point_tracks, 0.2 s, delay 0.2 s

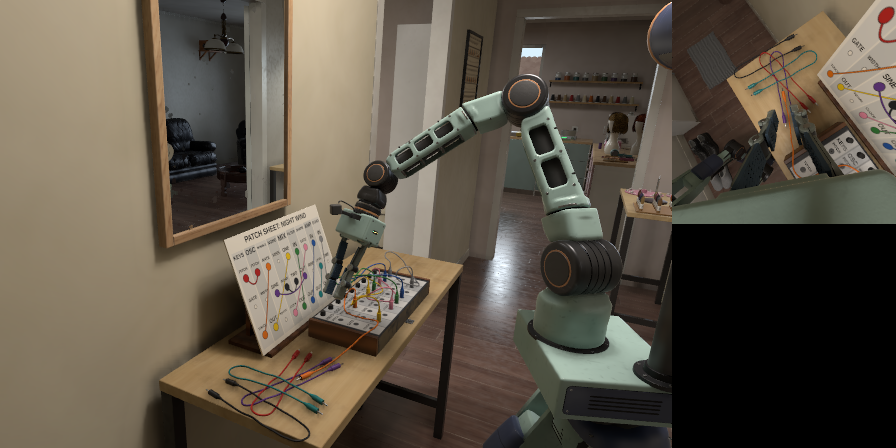R -1 148 1104, -38 92 -6, -67 -23 70, 24. Base. Camera 1450, 3 -96 -28
0: (354.2, 239.0, 1.111)
1: (341.0, 289.7, 1.089)
2: (328.4, 283.5, 1.119)
base: (0.000, 0.000, 0.000)

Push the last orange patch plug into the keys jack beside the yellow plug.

0: (354.4, 238.9, 1.111)
1: (341.2, 289.5, 1.089)
2: (328.6, 283.3, 1.120)
base: (0.004, 0.012, 0.000)
